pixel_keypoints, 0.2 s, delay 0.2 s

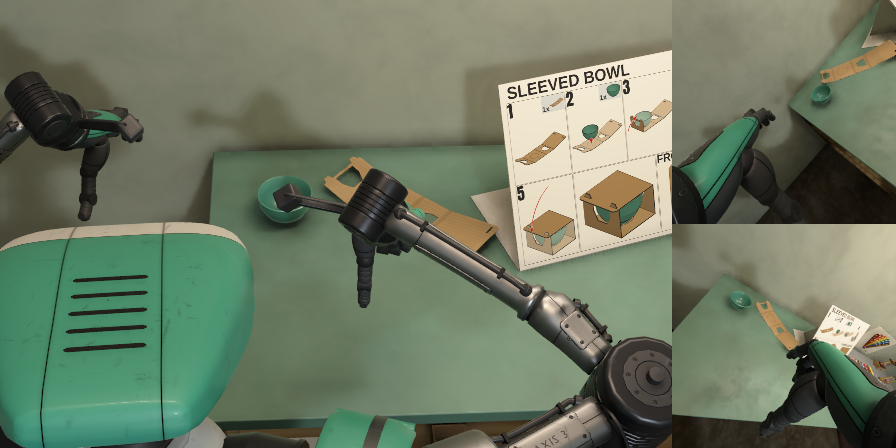R 49 52 1301, -1 73 68, 24 -66 71, 72, tips 15 -12 123, 16 105 124, 6 44 74, -10 40 66, -21 39 60. L -300 -57 1366, -1 73 68, -24 66 -71, 96, tips 15 36 106, 21 -130 107, 4 -130 108, -13 -131 105, -31 -125 84. Base. Camera 1176, 1 -73 -68

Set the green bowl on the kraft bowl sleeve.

R540454500530595501545525499t500500500i500500500m500500501r500500500l500500500 L263327500t500500500i500500500m500500500r500500500l500500500 B516507501
